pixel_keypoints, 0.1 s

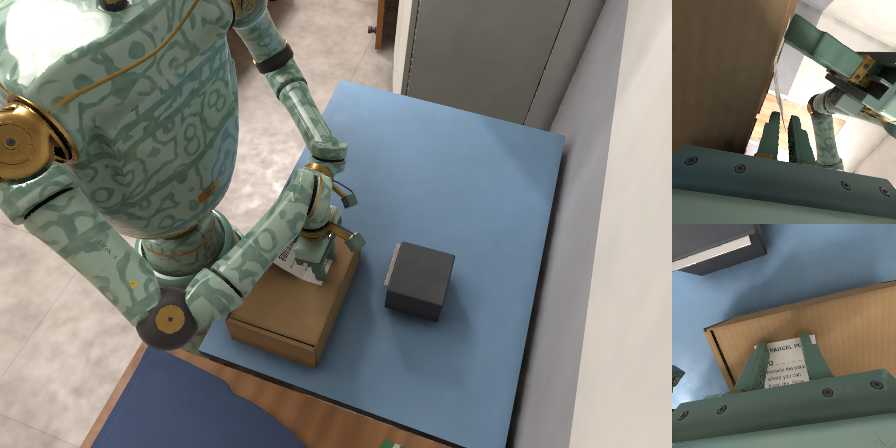R -20 78 1116, 12 60 79, -35 77 -53, 40. L -91 12 1138, -36 76 -54, 13 -53 -84, 12. Base. Camera 1063, 0 -56 -83

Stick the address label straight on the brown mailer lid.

R479505502495540503483581500 L478434506455494506455507506 B500500500
